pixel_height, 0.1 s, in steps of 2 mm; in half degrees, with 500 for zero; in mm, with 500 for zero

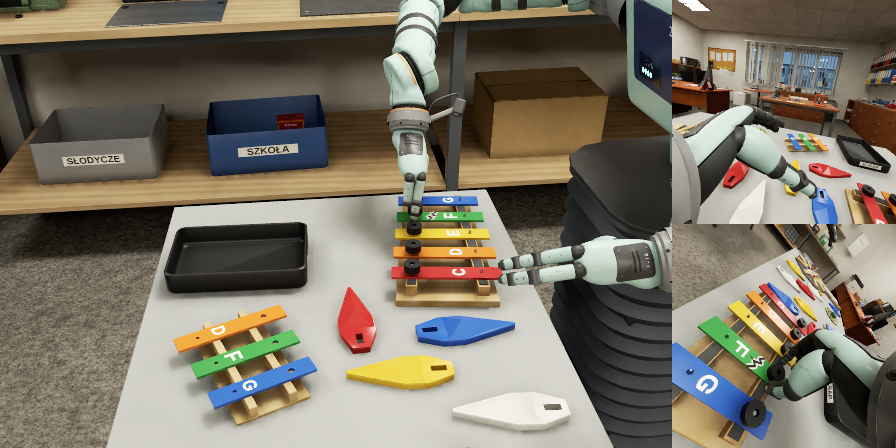R 101 545 943, -1 100 1, -11 1 -99, 17, tips 13 18 105, 13 61 106, 6 36 62. L 197 430 617, -64 49 60, 76 29 58, 81, tips 13 10 103, 18 -89 104, 3 -89 105. Camera 1395, -2 52 86, 100 4 0

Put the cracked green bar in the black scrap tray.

R414206425499549499501t500499500m500500501 L536263482500500500500
